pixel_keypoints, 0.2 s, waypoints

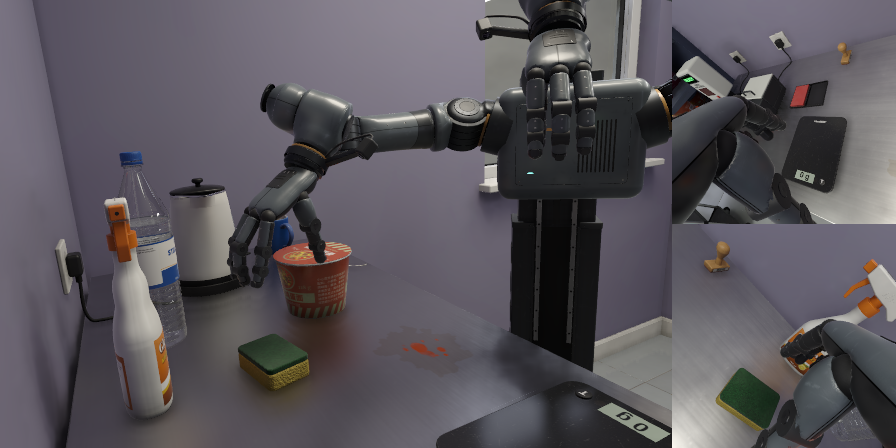R -69 57 637, 7 97 21, -75 19 -63, 96, tips 17 -13 122, 29 102 125, 6 107 125, -18 107 121. L 248 -97 546, 7 97 22, 33 -23 92, 96, tips 17 13 122, 29 -106 123, 6 -107 125, -18 -107 121. Camera 339, -7 -97 -22

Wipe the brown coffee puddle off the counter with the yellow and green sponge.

done
